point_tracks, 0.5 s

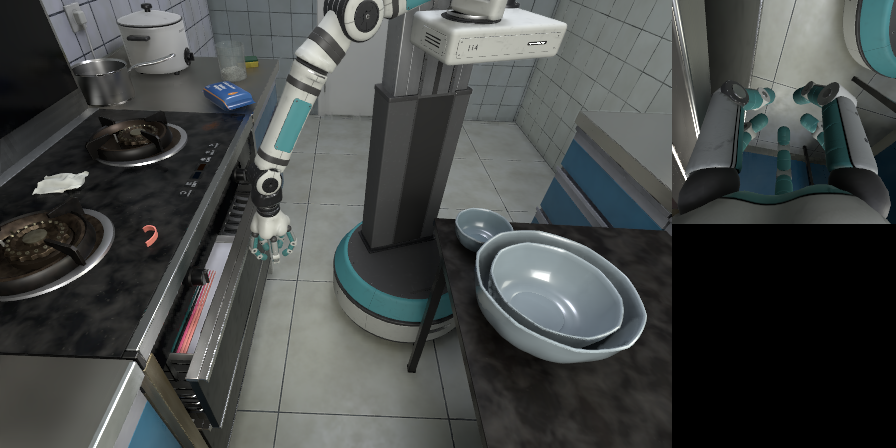R -177 78 1034, -2 76 66, 79 41 -45, 45, tips 0 -31 147, 29 -9 147, 18 24 146, -18 25 146, -29 -9 147. Camera 906, 2 -75 -66
0: (268.9, 218.2, 0.955)
1: (265.1, 245.2, 1.049)
2: (281.2, 255.4, 1.019)
3: (0.000, -0.031, 0.147)
4: (0.029, -0.009, 0.147)
5: (0.018, 0.024, 0.146)
6: (-0.018, 0.025, 0.146)
7: (-0.029, -0.009, 0.147)

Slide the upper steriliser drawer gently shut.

0: (254.7, 217.3, 0.954)
1: (251.8, 244.3, 1.047)
2: (268.0, 254.7, 1.017)
3: (0.000, -0.033, 0.147)
4: (0.030, -0.009, 0.147)
5: (0.018, 0.025, 0.147)
